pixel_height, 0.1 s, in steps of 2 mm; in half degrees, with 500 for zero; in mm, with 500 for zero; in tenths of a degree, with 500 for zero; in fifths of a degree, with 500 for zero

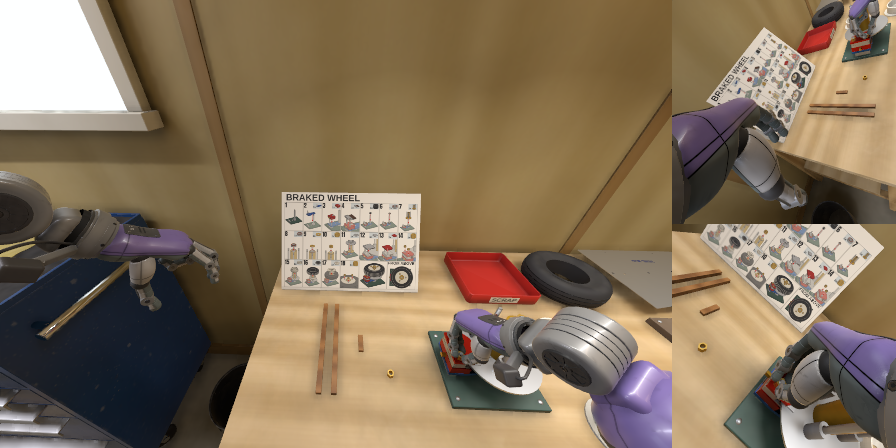R 251 459 234, 1 100 -3, -18 3 98, 2, tips 12 38 123, 25 53 125, 6 57 126, -10 43 56. L -263 305 268, 0 100 0, -72 0 -69, 75, tips 15 -2 125, 24 -92 126, 7 -92 126, -10 -40 66. Base. Head 1 33. Camera 1373, 0 54 84, 100 0 0

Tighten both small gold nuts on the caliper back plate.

R461353457500500500498t502507498i499497499m500496498 L184287534500500500499i500500500m500500500r500500499 B500500500 E501499
